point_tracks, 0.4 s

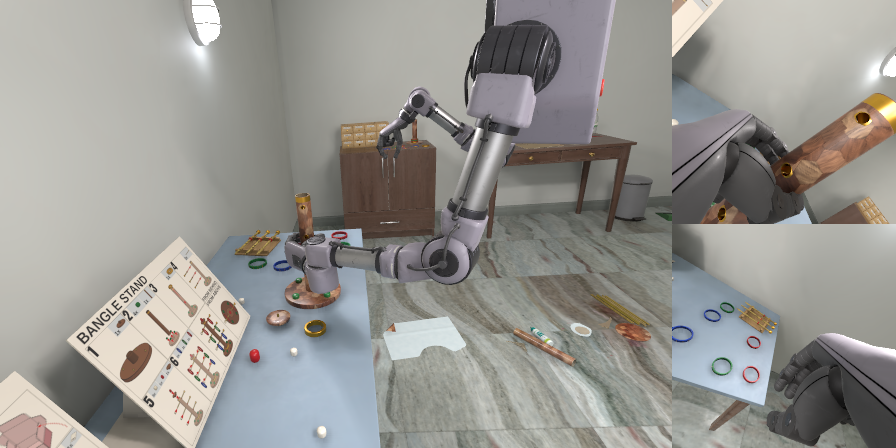R 204 -259 1393, 8 93 36, -95 -4 30, 23, tips 15 28 124, 22 65 126, 5 66 125, -11 40 66, -27 37 60. L -87 41 1100, 24 -36 90, 97 0 -26, 35, tips 15 -21 124, 23 -71 126, 5 -71 125, -12 -43 56, -28 -40 51. Base. Camera 1380, -7 -93 -36
0: (388.6, 121.0, 1.349)
1: (395.1, 153.8, 1.387)
2: (383.7, 154.0, 1.399)
3: (0.015, 0.028, 0.124)
4: (0.022, 0.065, 0.126)
5: (0.005, 0.066, 0.125)
6: (-0.011, 0.040, 0.066)
7: (-0.027, 0.037, 0.060)
10: (291.4, 254.3, 0.992)
11: (314.4, 236.8, 1.093)
12: (296.9, 236.6, 1.107)
13: (0.015, -0.021, 0.124)
14: (0.023, -0.071, 0.126)
15: (0.005, -0.071, 0.125)
16: (-0.012, -0.043, 0.056)
17: (-0.028, -0.040, 0.051)
base: (0.000, 0.000, 0.000)

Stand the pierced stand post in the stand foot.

3: (0.015, 0.027, 0.124)
4: (0.022, 0.066, 0.126)
6: (-0.011, 0.040, 0.067)
7: (-0.027, 0.038, 0.060)
10: (291.4, 254.3, 0.992)
11: (315.2, 236.8, 1.092)
12: (296.1, 236.5, 1.108)
13: (0.015, -0.018, 0.124)
14: (0.023, -0.075, 0.126)
15: (0.005, -0.076, 0.125)
16: (-0.012, -0.042, 0.056)
17: (-0.027, -0.040, 0.051)
